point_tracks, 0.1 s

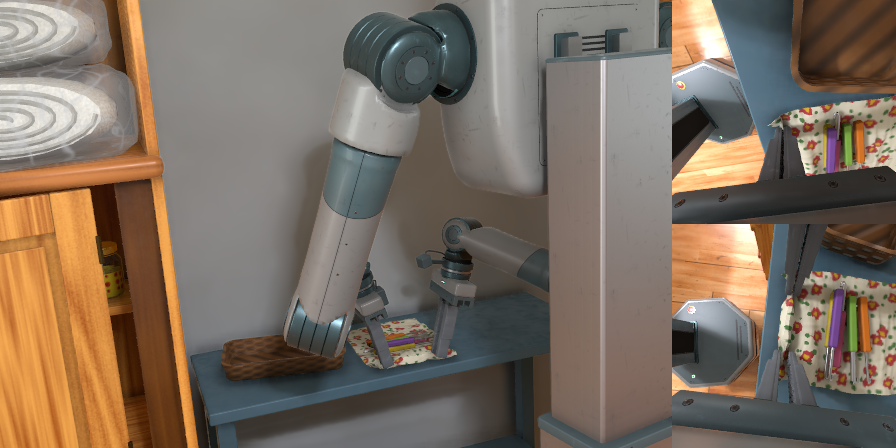R 225 274 1579, -17 97 15, -26 -19 95, 13. L 107 291 1549, 33 90 27, -26 -19 95, 2. Base. Camera 650, -8 -97 -22
0: (449.5, 296.0, 1.561)
1: (441.8, 351.7, 1.563)
2: (435.8, 346.3, 1.595)
10: (367.2, 310.4, 1.516)
11: (383.4, 357.6, 1.559)
12: (386.8, 361.3, 1.538)
base: (0.000, 0.000, 0.000)

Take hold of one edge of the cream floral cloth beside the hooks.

0: (451.9, 285.4, 1.555)
1: (443.8, 341.0, 1.560)
2: (437.8, 335.5, 1.591)
10: (367.1, 312.2, 1.516)
11: (383.0, 359.2, 1.560)
12: (386.7, 363.3, 1.538)
